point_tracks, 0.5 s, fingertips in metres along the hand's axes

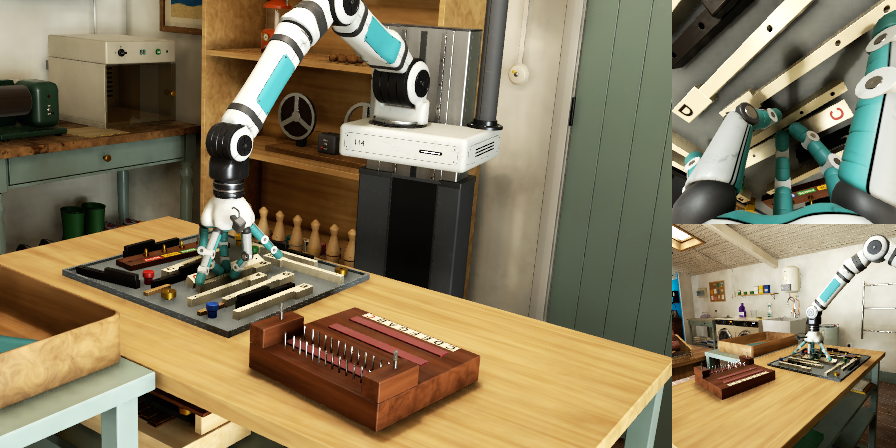R -214 89 1618, -5 96 26, -82 -19 54, 14, tips 0 -18 147, 113 -37 129, 9 10 144, -10 10 144, -113 -37 129. Base. Camera 1358, 5 -96 -26
0: (227.2, 209.2, 1.587)
1: (232.5, 270.4, 1.609)
2: (219.5, 266.6, 1.628)
3 thumb: (0.000, -0.018, 0.147)
4 index: (0.113, -0.037, 0.129)
5 middle: (0.009, 0.010, 0.144)
6 ring: (-0.010, 0.010, 0.144)
7 little: (-0.113, -0.037, 0.129)
base: (0.000, 0.000, 0.000)

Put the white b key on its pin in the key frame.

0: (227.1, 212.3, 1.591)
1: (231.8, 273.0, 1.614)
2: (220.4, 269.7, 1.630)
3 thumb: (0.000, -0.012, 0.147)
4 index: (0.113, -0.037, 0.128)
5 middle: (0.008, 0.011, 0.147)
6 ring: (-0.008, 0.011, 0.147)
